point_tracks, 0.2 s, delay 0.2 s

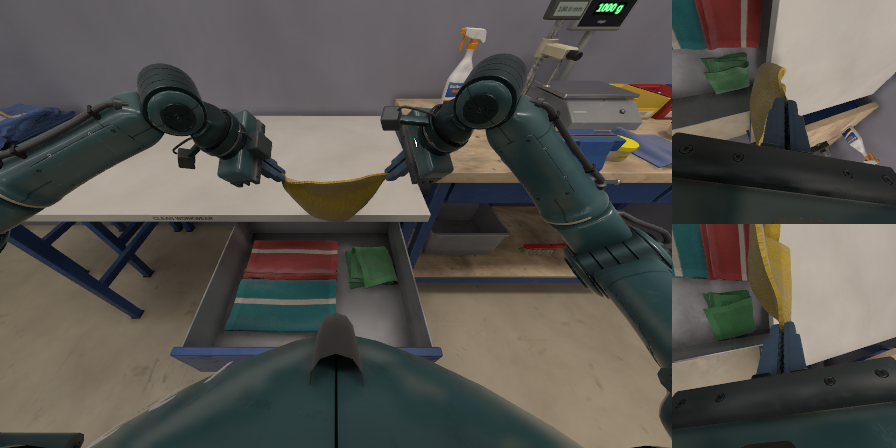R 114 -103 453, -31 24 92, -16 -97 19, 4. L -118 -102 458, 38 22 90, 1 -97 24, 2. Base. Head 0 46. Camera 1256, 0 -70 -72
0: (433.8, 137.0, 0.343)
1: (392.6, 177.4, 0.451)
2: (390.1, 166.6, 0.456)
10: (230.3, 140.9, 0.350)
11: (277.5, 168.2, 0.461)
12: (276.7, 178.3, 0.456)
base: (0.000, 0.000, 0.000)
head: (0.001, 0.798)

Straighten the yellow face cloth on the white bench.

0: (437.9, 137.0, 0.335)
1: (393.4, 176.8, 0.443)
2: (392.6, 164.6, 0.448)
10: (226.5, 140.7, 0.342)
11: (275.4, 167.9, 0.453)
12: (274.8, 177.2, 0.448)
head: (-0.001, 0.798)
